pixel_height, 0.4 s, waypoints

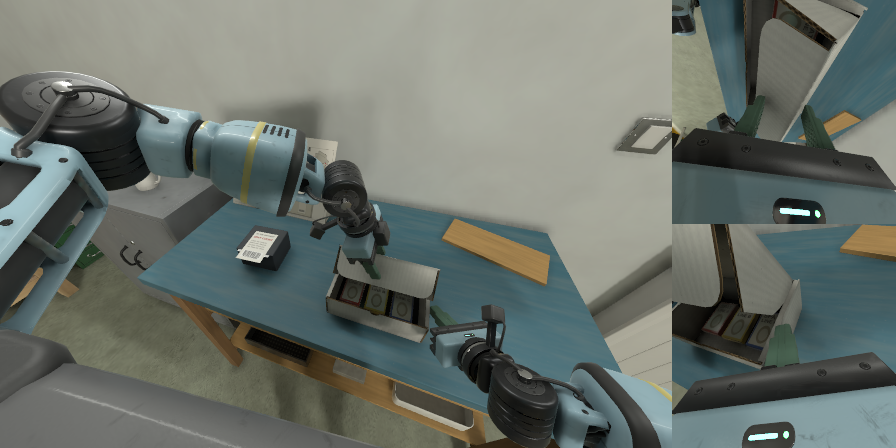R 227 484 252, -11 49 87, 99 0 13, 0. L 91 384 315, 38 92 4, 29 -16 94, 52. Base. Camera 564, 0 66 75, 100 0 0

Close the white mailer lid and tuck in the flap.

R434312077499500500501 L372277147531501491499 B500500500
